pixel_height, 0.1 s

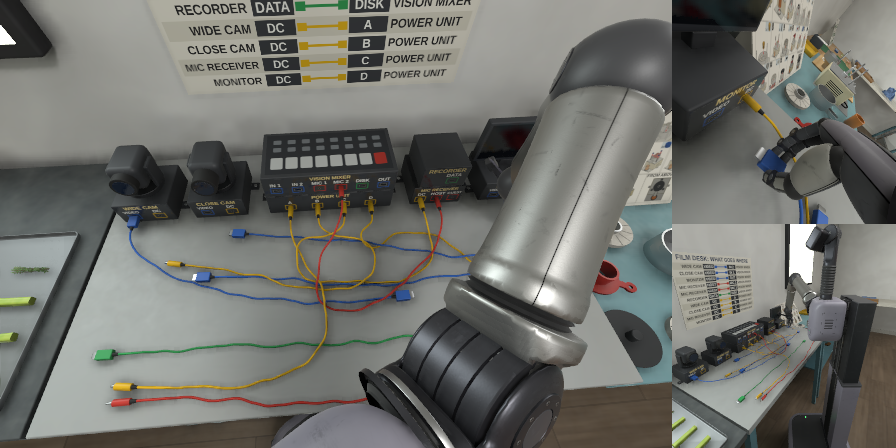R 409 581 406, -6 99 16, 100 5 8, 16, tips 12 24 104, 20 52 105, 5 53 104, -8 37 46. Base. Head -34 56. Camera 625, 0 83 56, 100 0 0

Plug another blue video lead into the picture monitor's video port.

R506213036500500500485t503521493i498488496m500490495r500500500 B500500500
